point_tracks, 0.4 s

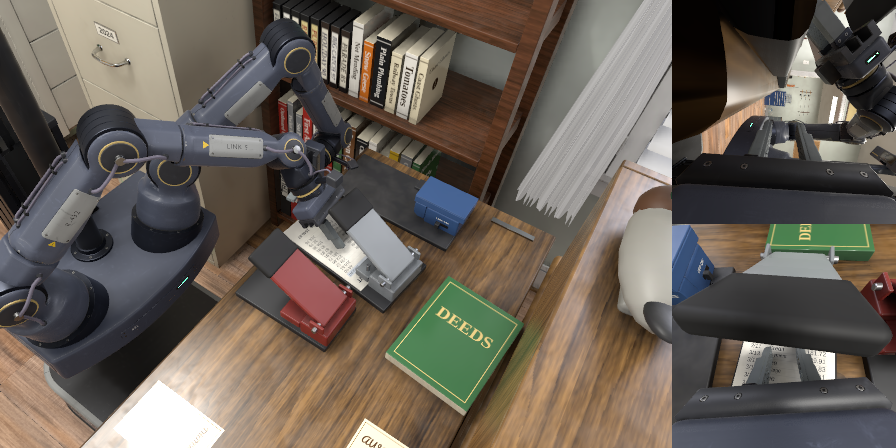R 16 25 1114, 52 74 42, -48 66 -57, 33. L -100 -77 1213, -44 68 -59, 4 -64 -77, 33. Camera 907, 4 -63 -77
0: (311.7, 191.3, 1.063)
1: (348.4, 226.5, 1.129)
2: (336.4, 243.7, 1.099)
10: (315.6, 157.6, 1.283)
11: (291.1, 181.3, 1.192)
12: (291.7, 197.2, 1.233)

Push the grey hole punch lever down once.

0: (304.3, 158.4, 1.010)
1: (343.1, 197.5, 1.076)
2: (330.4, 214.7, 1.045)
10: (315.7, 157.7, 1.283)
11: (291.3, 181.4, 1.192)
12: (291.8, 197.3, 1.233)
